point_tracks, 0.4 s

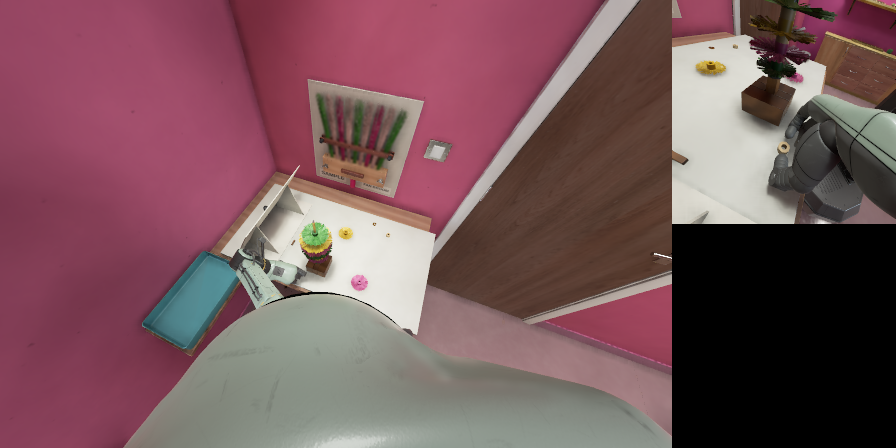R -189 211 1005, 11 27 96, 94 28 -19, 18, tips 22 30 129, 23 83 130, 8 52 89, -14 48 79. Base. Head -14 55. Camera 972, 0 -57 -82
0: (284.2, 267.8, 0.890)
1: (289.1, 268.7, 1.009)
2: (296.8, 271.3, 1.002)
3: (0.022, 0.030, 0.129)
4: (0.023, 0.083, 0.130)
5: (0.008, 0.052, 0.089)
6: (-0.014, 0.048, 0.079)
base: (0.000, 0.000, 0.000)
head: (-0.245, 0.961)

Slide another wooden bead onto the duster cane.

0: (286.1, 270.2, 0.901)
1: (292.0, 271.2, 1.018)
2: (297.1, 273.0, 1.014)
3: (0.022, 0.041, 0.129)
4: (0.024, 0.076, 0.130)
5: (0.007, 0.052, 0.089)
6: (-0.014, 0.048, 0.080)
head: (-0.246, 0.961)
